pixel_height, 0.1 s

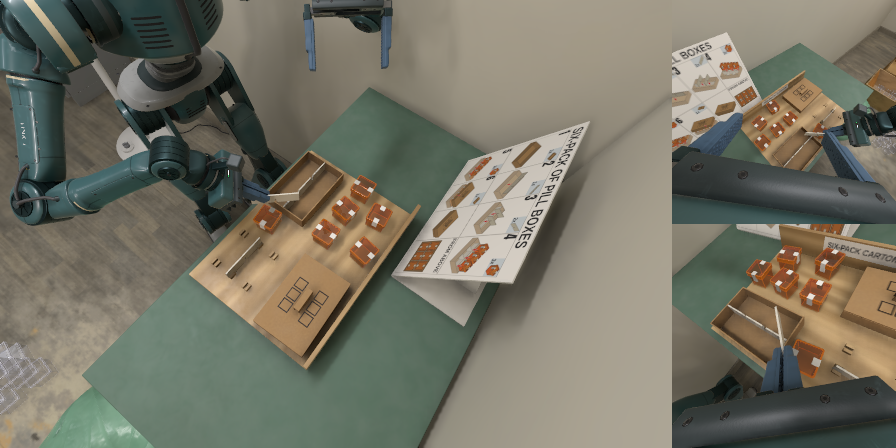R -112 643 375, 67 74 10, 15 0 -99, 2. L 50 380 487, 8 67 -74, -99 10 -2, 110. Camera 739, 7 90 44, 100 -8 0

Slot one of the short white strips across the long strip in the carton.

R271186095500519500498 L348061359
